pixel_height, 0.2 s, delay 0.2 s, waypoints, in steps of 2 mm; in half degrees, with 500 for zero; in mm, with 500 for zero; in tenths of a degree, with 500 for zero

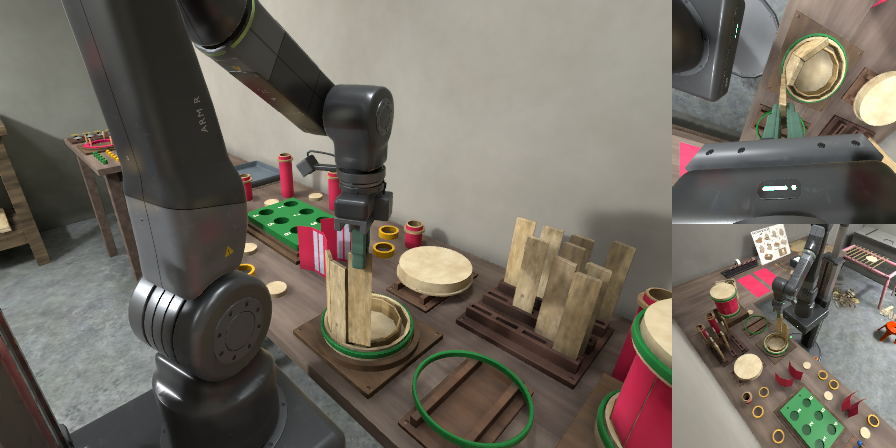R 32 323 531, 0 100 0, 33 0 95, 7. Base. Camera 1401, -1 44 90, 100 2 0

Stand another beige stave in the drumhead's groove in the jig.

R356260533500500500493 B500500500
